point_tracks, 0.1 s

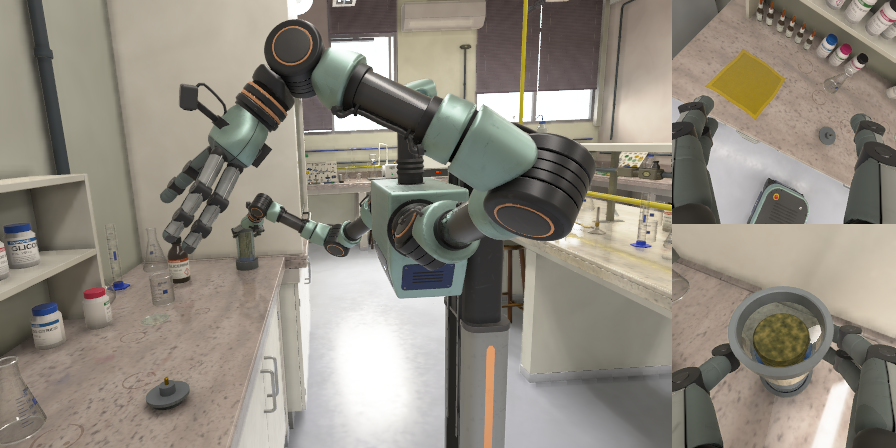R -373 41 1693, -41 46 78, 84 -14 53, 66, tips 0 -44 145, 12 40 146, -12 39 146. L -193 -15 495, -63 77 0, -44 -36 83, 126, tips 0 75 145, 12 -74 147, -12 -74 147. Base. Camera 493, -4 -98 -19
0: (252.1, 219.2, 1.599)
1: (234.6, 234.5, 1.670)
2: (254.5, 231.3, 1.716)
3: (0.000, -0.044, 0.145)
4: (0.012, 0.040, 0.146)
5: (-0.012, 0.039, 0.146)
10: (238.3, 133.5, 0.494)
11: (169.3, 192.6, 0.555)
12: (183.3, 233.6, 0.434)
13: (0.000, 0.075, 0.145)
14: (0.012, -0.074, 0.147)
15: (-0.012, -0.074, 0.147)
base: (0.000, 0.000, 0.000)

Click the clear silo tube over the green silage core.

0: (252.2, 219.1, 1.598)
1: (236.2, 234.1, 1.673)
2: (253.0, 231.4, 1.711)
3: (0.000, -0.033, 0.144)
4: (0.012, 0.030, 0.145)
5: (-0.012, 0.030, 0.146)
10: (238.9, 133.7, 0.494)
11: (169.7, 192.7, 0.555)
12: (183.8, 233.9, 0.434)
